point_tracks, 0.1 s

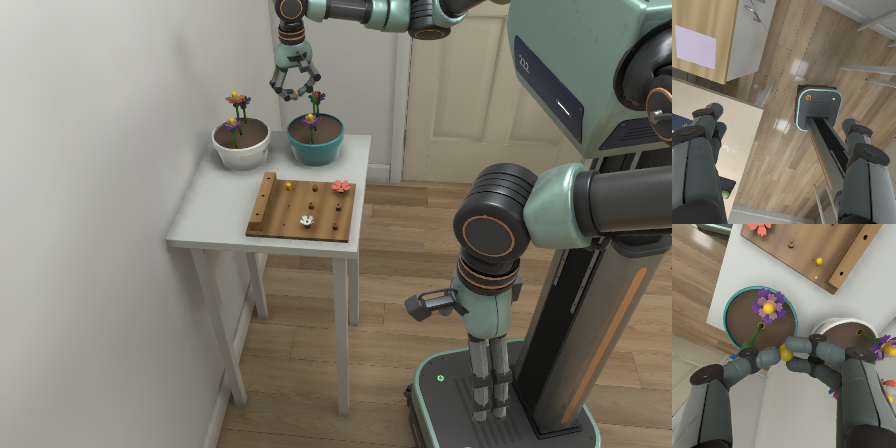R -95 -309 1390, 2 72 69, -90 31 -29, 4, tips 0 -12 129, 12 9 131, -12 9 130. L 157 158 688, 3 72 69, -19 -68 71, 126, tips 0 75 145, 12 -74 147, -12 -74 147. Base. Camera 931, -2 -72 -69
0: (292.1, 49.8, 1.306)
1: (300.3, 94.5, 1.393)
2: (291.2, 96.9, 1.386)
3: (0.000, -0.012, 0.129)
4: (0.012, 0.009, 0.131)
5: (-0.012, 0.009, 0.130)
10: (480.3, 290.6, 0.605)
11: (445.3, 306.8, 0.740)
12: (488.6, 409.5, 0.636)
13: (0.000, 0.075, 0.145)
14: (0.012, -0.074, 0.147)
15: (-0.012, -0.074, 0.147)
base: (0.000, 0.000, 0.000)

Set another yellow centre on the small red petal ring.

0: (300.6, 36.2, 1.336)
1: (307.9, 81.4, 1.421)
2: (299.7, 82.7, 1.417)
3: (0.000, -0.010, 0.128)
4: (0.012, 0.007, 0.130)
10: (480.4, 290.6, 0.605)
11: (445.4, 306.8, 0.740)
12: (488.7, 409.5, 0.636)
